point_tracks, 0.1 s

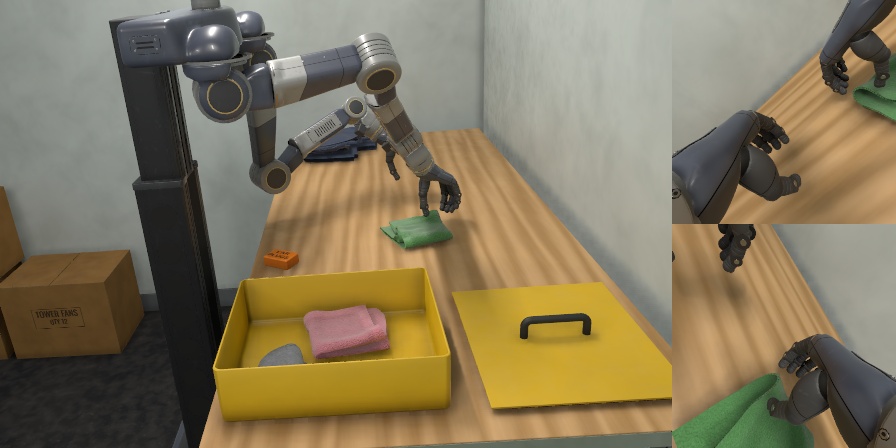R 260 -39 1622, 5 93 35, 83 -23 51, 45, tips 15 17 124, 21 77 126, 4 77 125, -13 78 122, -28 80 109. L 204 -144 1770, 25 91 33, -95 16 26, 46, tips 15 -17 124, 21 -77 125, 4 -77 126, -13 -78 121, -28 -80 110. Base. Camera 639, -8 -92 -38
0: (434.9, 163.5, 1.580)
1: (425.0, 210.7, 1.606)
2: (443.6, 205.2, 1.639)
3: (0.015, 0.017, 0.124)
4: (0.021, 0.077, 0.126)
5: (0.004, 0.077, 0.125)
6: (-0.013, 0.078, 0.122)
7: (-0.028, 0.080, 0.109)
10: (397.5, 132.4, 1.730)
11: (395.3, 174.8, 1.779)
12: (417.8, 170.6, 1.761)
13: (0.015, -0.017, 0.124)
14: (0.021, -0.077, 0.125)
15: (0.004, -0.077, 0.126)
16: (-0.013, -0.078, 0.121)
17: (-0.028, -0.080, 0.110)
base: (0.000, 0.000, 0.000)

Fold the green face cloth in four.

0: (435.2, 166.9, 1.579)
1: (424.8, 213.8, 1.606)
2: (444.2, 208.6, 1.637)
4: (0.021, 0.076, 0.126)
6: (-0.013, 0.077, 0.122)
7: (-0.028, 0.079, 0.109)
10: (397.5, 132.6, 1.730)
11: (395.2, 175.0, 1.779)
12: (417.8, 170.7, 1.762)
13: (0.015, -0.016, 0.124)
15: (0.004, -0.077, 0.125)
